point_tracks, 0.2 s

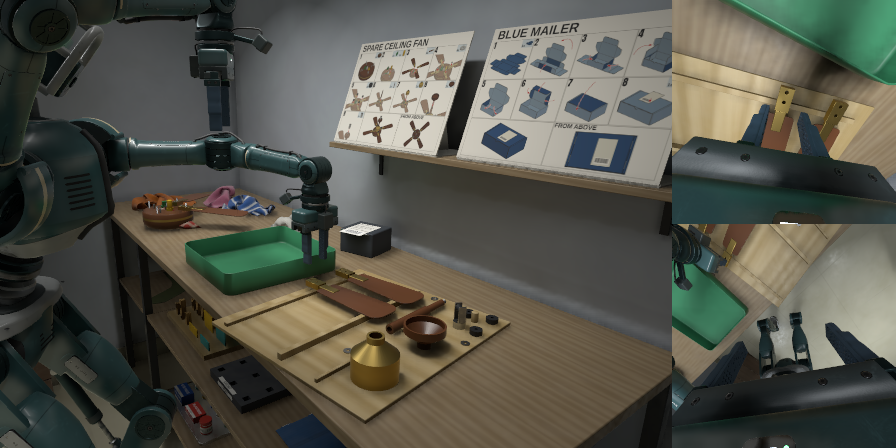R -210 -186 873, -1 96 26, 10 26 -96, 110. L -50 78 1159, -1 97 26, 69 -18 70, 40. Base. Camera 477, 1 -96 -26
0: (215.5, 50.9, 0.841)
1: (223.7, 118.8, 0.935)
2: (214.5, 123.1, 0.810)
10: (314.3, 206.9, 1.128)
11: (323.1, 252.5, 1.180)
12: (305.1, 258.2, 1.138)
base: (0.000, 0.000, 0.000)

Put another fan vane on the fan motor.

0: (215.6, 51.0, 0.841)
1: (223.8, 119.0, 0.935)
2: (214.6, 123.3, 0.810)
10: (317.6, 221.3, 1.129)
11: (326.9, 266.3, 1.181)
12: (308.5, 272.5, 1.140)
